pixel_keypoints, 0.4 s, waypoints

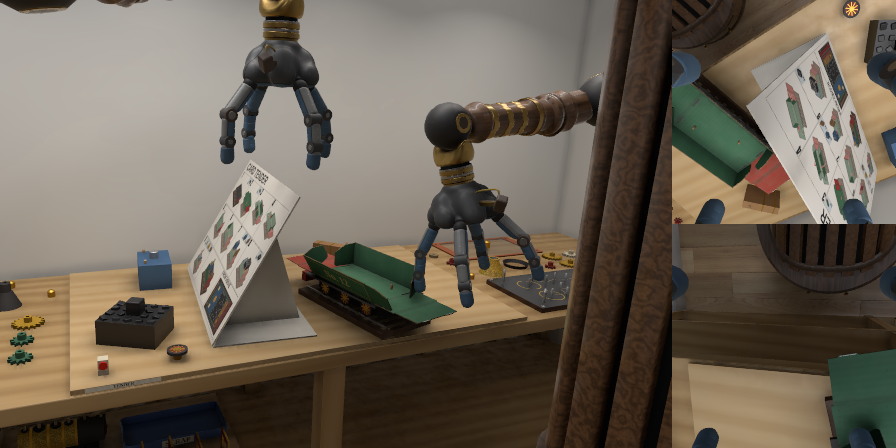R 258 99 1060, 21 97 15, -91 14 40, 194, tips 0 -107 179, 107 0 179, 0 107 179, -107 0 179. L -98 -125 985, -5 97 25, -78 12 -62, 174, tips 0 97 179, 97 0 179, 0 -97 179, -97 0 179. Base. Camera 479, 5 -97 -25

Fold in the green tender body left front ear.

R605477523677560523562578523t500499500i499500500m500501500r500500500 L444282500391394499488386502t500501500i500500500m500500500r499500500
